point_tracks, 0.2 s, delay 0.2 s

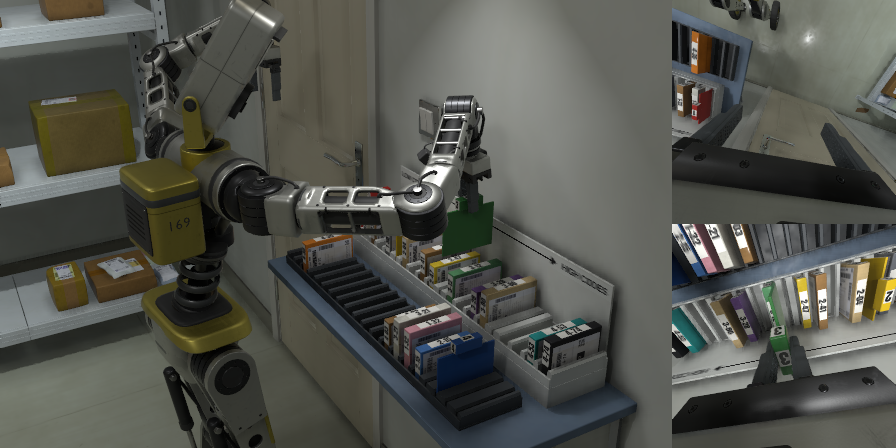R 279 -41 1678, 16 87 46, -45 -35 82, 17. L -185 -346 2086, 3 91 41, -56 -33 76, 110. Base. Camera 941, -3 -91 -41
0: (463.5, 151.1, 1.623)
1: (473.5, 206.4, 1.663)
2: (463.0, 200.4, 1.694)
10: (260.6, 44.1, 2.036)
11: (252.0, 85.4, 2.136)
12: (276.5, 95.4, 2.036)
base: (0.000, 0.000, 0.000)

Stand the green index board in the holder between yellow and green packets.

0: (461.3, 185.9, 1.673)
1: (468.7, 237.2, 1.721)
2: (463.2, 233.7, 1.738)
10: (260.6, 44.0, 2.036)
11: (252.0, 85.4, 2.135)
12: (276.5, 95.3, 2.036)
